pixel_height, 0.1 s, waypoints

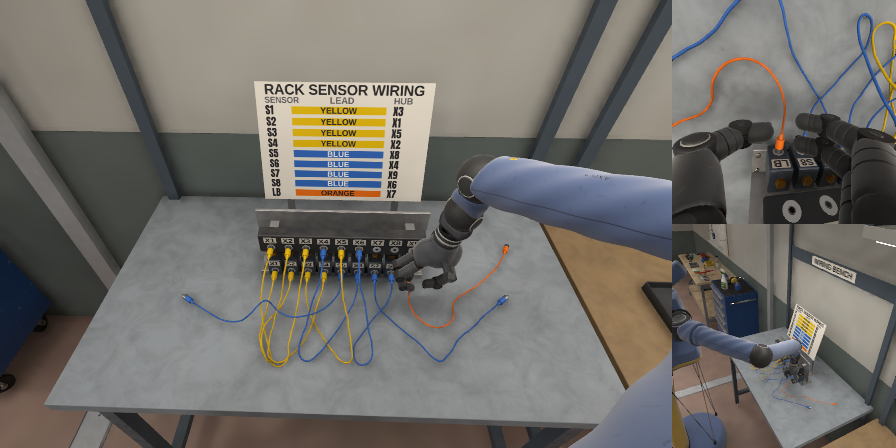R 203 767 564, -21 98 3, -98 -21 -5, 24, tips 0 -24 159, 15 22 160, -15 22 160. Base. Camera 853, 0 70 72, 100 0 0

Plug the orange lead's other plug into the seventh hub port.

R428287115498500499501t500499500i500500500m500500500 B500500500
